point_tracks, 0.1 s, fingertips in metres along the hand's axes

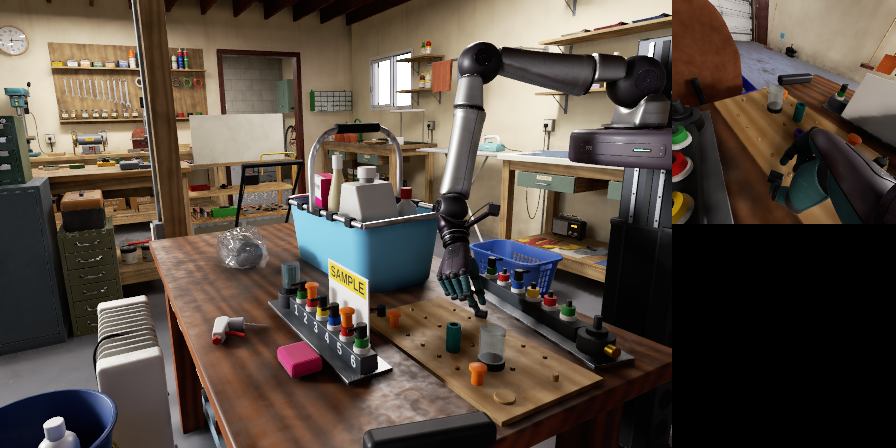R 306 170 974, 40 92 -5, -56 20 -80, 15, tips 15 25 124, 16 68 125, 6 43 74, -10 40 66, -21 39 60. Base. Camera 435, -3 -97 -22
0: (454.2, 250.7, 0.980)
1: (479.6, 299.2, 0.989)
2: (474.6, 304.8, 0.960)
3 thumb: (0.015, 0.025, 0.124)
4 index: (0.016, 0.068, 0.125)
5 middle: (0.006, 0.043, 0.074)
6 ring: (-0.010, 0.040, 0.066)
7 little: (-0.021, 0.039, 0.060)
base: (0.000, 0.000, 0.000)

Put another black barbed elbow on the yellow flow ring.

0: (457.4, 257.6, 0.980)
1: (482.8, 306.0, 0.988)
2: (477.8, 311.8, 0.960)
4 index: (0.016, 0.068, 0.126)
6 ring: (-0.009, 0.040, 0.066)
7 little: (-0.021, 0.039, 0.059)
